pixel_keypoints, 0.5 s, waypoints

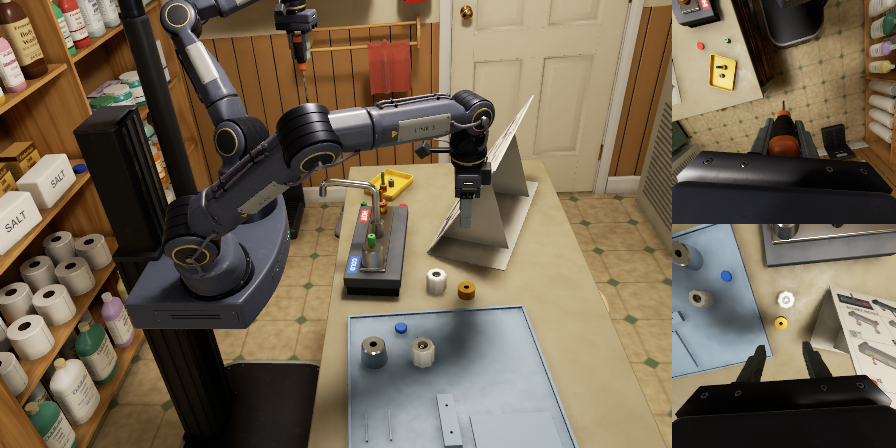R 265 -22 1136, 9 81 57, 16 -58 80, 52. L -100 -481 1570, 10 82 56, -90 -17 40, 29. Base. Camera 867, -10 -82 -57

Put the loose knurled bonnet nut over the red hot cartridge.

R631528590629608587628577583 L458181500461246496468247504 B500500500
